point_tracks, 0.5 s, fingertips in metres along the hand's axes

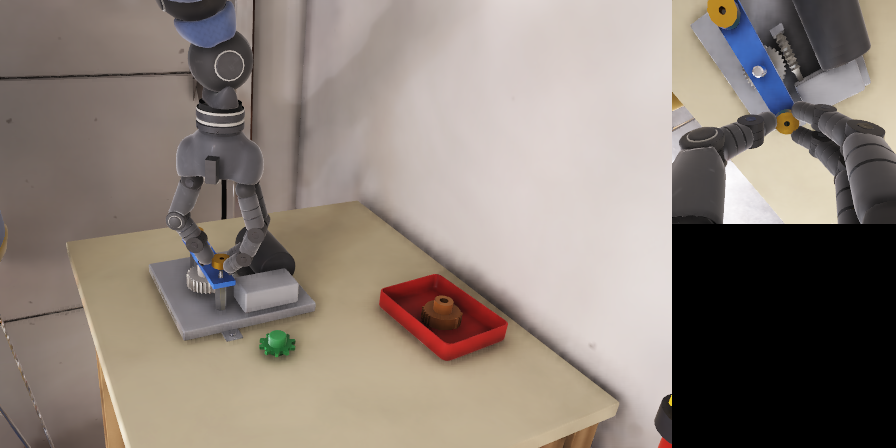R -160 40 857, -9 90 43, 99 11 -3, 15, tips 0 -19 176, 15 17 177, -15 19 178. Camera 1371, 8 -90 -43
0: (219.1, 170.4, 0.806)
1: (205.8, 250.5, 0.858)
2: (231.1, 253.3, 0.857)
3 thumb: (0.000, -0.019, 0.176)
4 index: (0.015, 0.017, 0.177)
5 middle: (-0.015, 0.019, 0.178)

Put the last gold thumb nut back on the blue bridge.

0: (218.1, 179.0, 0.811)
1: (210.4, 258.8, 0.862)
2: (224.8, 260.4, 0.862)
3 thumb: (0.000, -0.011, 0.172)
4 index: (0.015, 0.010, 0.175)
5 middle: (-0.015, 0.011, 0.175)
